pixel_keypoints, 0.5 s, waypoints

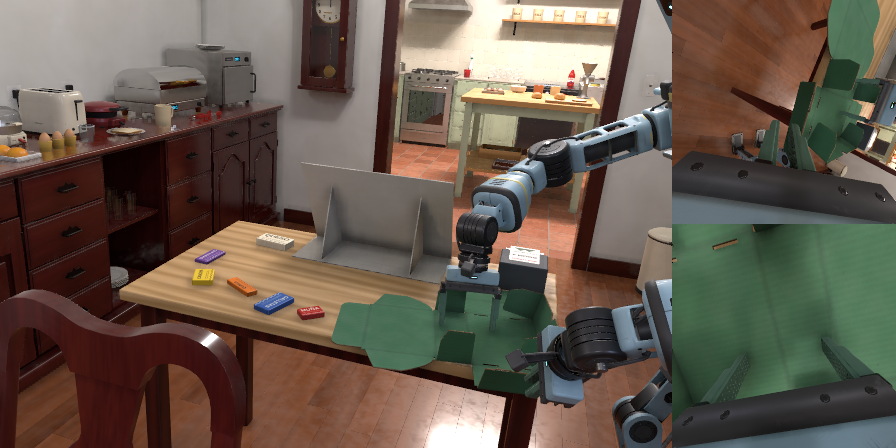R 291 218 1304, -8 99 11, -99 -10 12, 100. L 330 270 980, -13 54 83, 13 -82 55, 14. Base. Camera 619, 5 -95 -32

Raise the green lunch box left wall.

R635573503657656502600646504 L719735522687751520688769530 B500500500
